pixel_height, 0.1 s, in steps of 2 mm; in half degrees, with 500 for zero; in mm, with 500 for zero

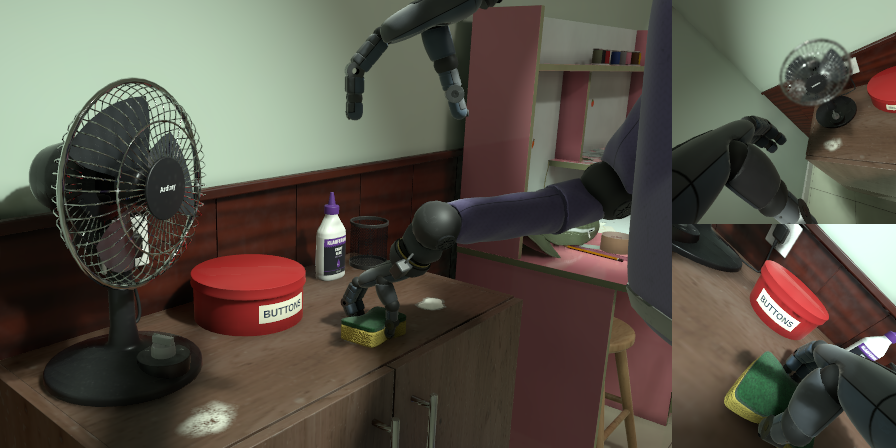R 67 406 971, 0 100 0, -75 0 66, 45, tips 17 6 105, 26 66 107, 7 66 107. L 70 41 640, 0 100 0, 100 0 5, 83, tips 17 11 104, 26 -92 107, 7 -92 107. Camera 1225, 1 24 97, 100 -2 0

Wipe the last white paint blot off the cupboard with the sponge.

R376318409500500499484t499507500i500495499m500497500 L406105592
